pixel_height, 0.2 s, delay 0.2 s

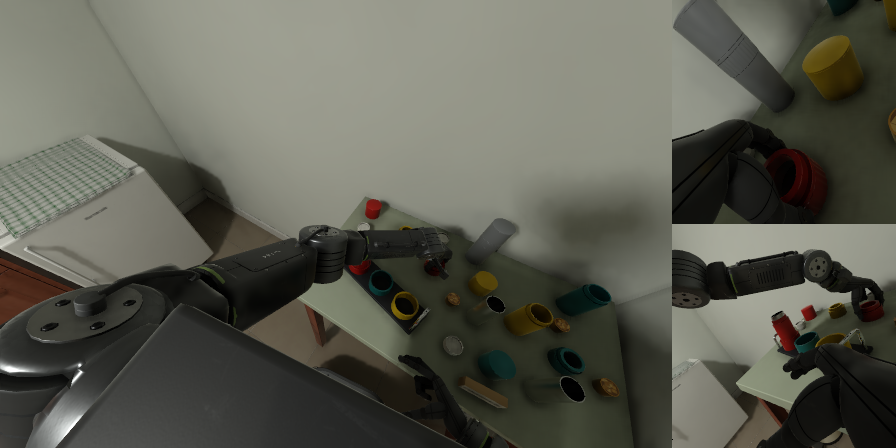R 138 576 24, -92 34 20, 21 0 98, 81, tips 13 -11 103, 20 89 104, 5 90 105, -8 34 55, -18 33 50. L 321 656 350, 0 100 0, -88 0 -48, 52, tips 13 -7 105, 20 -72 105, 5 -71 105, -8 -34 53, -18 -33 48. Base. Head 23 52. Camera 678, 0 78 62, 100 0 0

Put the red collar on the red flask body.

R399364104500506500496t500505501i500494501m500495500l500500500 L437258057500500500485t501471495i499515498m500515497r500500497l501499498 B500500500
